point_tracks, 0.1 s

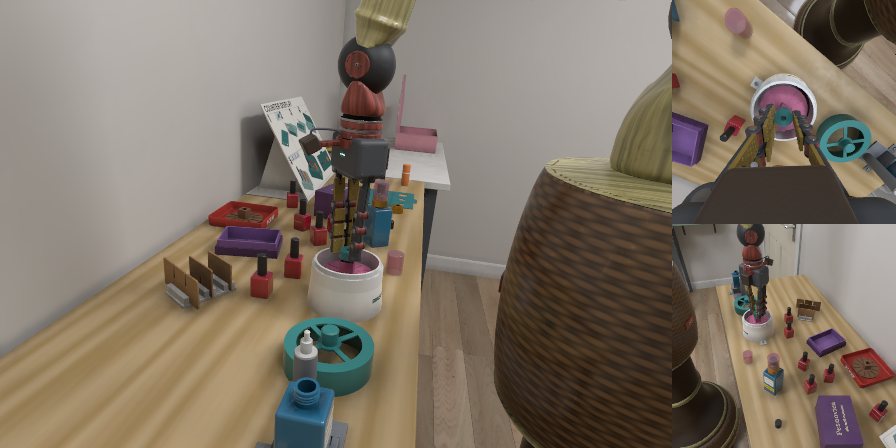R 22 34 710, -8 93 35, 44 34 -83, 27. Base. Camera 382, 7 -94 -34
0: (355.4, 172.4, 0.669)
1: (342.1, 238.4, 0.730)
2: (355.3, 249.4, 0.691)
base: (0.000, 0.000, 0.000)

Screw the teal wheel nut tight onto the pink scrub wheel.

0: (355.2, 172.8, 0.668)
1: (339.6, 237.2, 0.736)
2: (357.1, 251.8, 0.684)
